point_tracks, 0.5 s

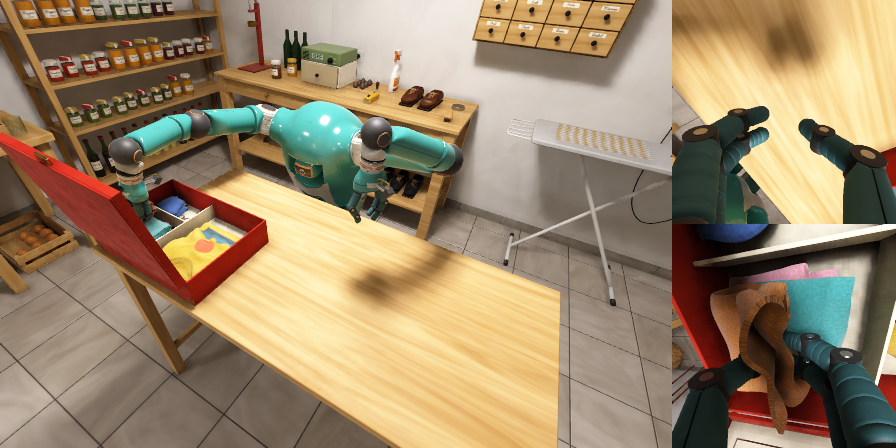R -605 -21 966, -27 70 65, 79 55 -26, 4, tips 0 -17 145, 12 5 145, -12 3 146. L 80 -23 860, -5 77 64, -87 28 -41, 28, tips 0 23 145, 12 -22 147, -12 -22 147. Base. Camera 714, 5 -78 -63
0: (131.4, 185.5, 0.887)
1: (134.7, 214.1, 0.969)
2: (139.7, 218.4, 0.963)
3: (0.000, -0.017, 0.145)
4: (0.012, 0.005, 0.145)
5: (-0.012, 0.003, 0.146)
10: (369.4, 176.6, 0.784)
11: (356.8, 217.0, 0.851)
12: (371.4, 212.3, 0.870)
13: (0.000, 0.023, 0.145)
14: (0.012, -0.022, 0.147)
15: (-0.012, -0.022, 0.147)
base: (0.000, 0.000, 0.000)

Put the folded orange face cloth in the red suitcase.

0: (129.3, 183.5, 0.890)
1: (135.8, 214.7, 0.969)
2: (140.0, 217.8, 0.962)
3: (0.000, 0.002, 0.136)
4: (0.012, -0.007, 0.140)
5: (-0.012, -0.010, 0.140)
10: (369.4, 176.6, 0.784)
11: (356.9, 217.0, 0.851)
12: (371.4, 212.3, 0.870)
